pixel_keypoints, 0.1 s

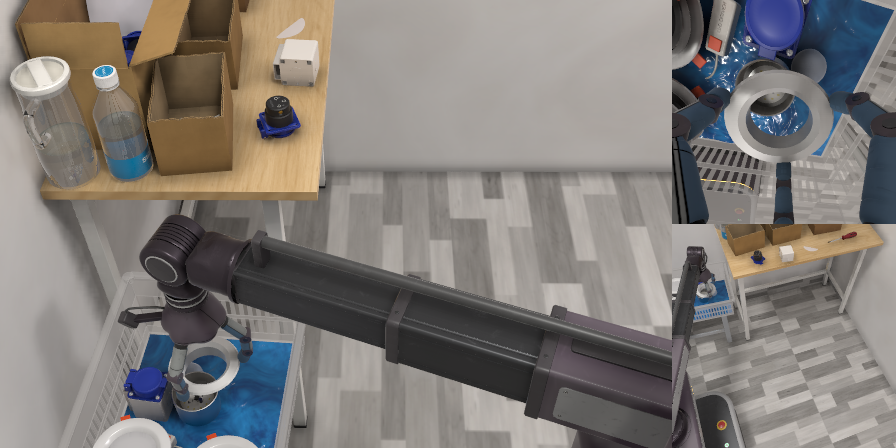R -198 204 1252, 4 69 72, 40 -67 62, 101, tips 0 -64 147, 48 28 147, -49 28 147. Camera 1507, -4 -69 -72

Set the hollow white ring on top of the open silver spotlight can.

R344641491335753497378676486t500505500i492496500m508496500
